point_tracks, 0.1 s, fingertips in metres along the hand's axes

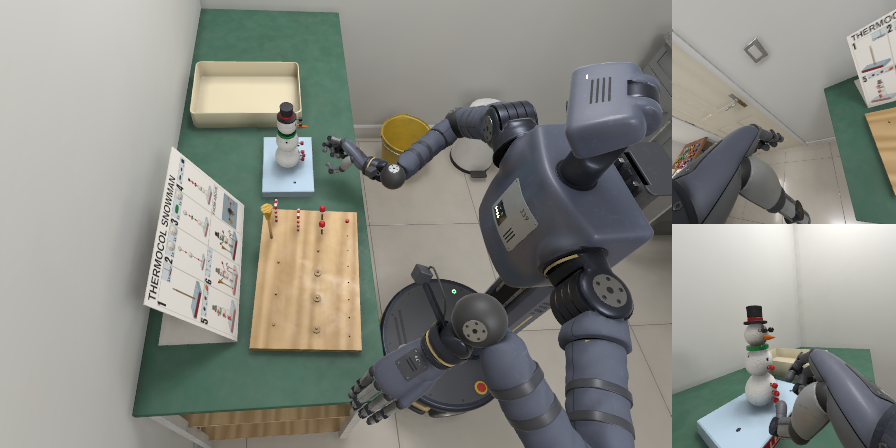R -37 -199 1295, -88 19 43, -21 -98 0, 17, tips 17 24 106, 17 69 108, 6 43 74, -10 40 66, -21 39 60. L 83 263 721, -7 54 84, 87 -37 31, 96, tips 15 12 123, 21 -106 124, 4 -106 125, -13 -107 122, -28 -104 102. Base. Camera 1090, 7 -54 -84
0: (358.6, 146.7, 1.244)
1: (323.9, 163.2, 1.295)
2: (321.4, 151.4, 1.295)
3 thumb: (0.017, 0.024, 0.106)
4 index: (0.017, 0.069, 0.108)
5 middle: (0.006, 0.043, 0.074)
6 ring: (-0.010, 0.040, 0.066)
7 little: (-0.021, 0.039, 0.060)
10: (398.1, 359.9, 0.621)
11: (412.2, 362.7, 0.740)
12: (354.5, 396.1, 0.703)
13 thumb: (0.015, 0.012, 0.123)
14 index: (0.021, -0.106, 0.124)
15 middle: (0.004, -0.106, 0.125)
16 ring: (-0.013, -0.107, 0.122)
17 little: (-0.028, -0.104, 0.102)
base: (0.000, 0.000, 0.000)

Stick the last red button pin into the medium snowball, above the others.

0: (359.5, 148.9, 1.229)
1: (327.7, 168.5, 1.291)
2: (323.5, 156.8, 1.288)
3 thumb: (0.017, 0.025, 0.107)
5 middle: (0.006, 0.044, 0.074)
6 ring: (-0.010, 0.040, 0.065)
10: (398.2, 359.8, 0.620)
11: (412.2, 362.6, 0.740)
12: (354.5, 396.0, 0.703)
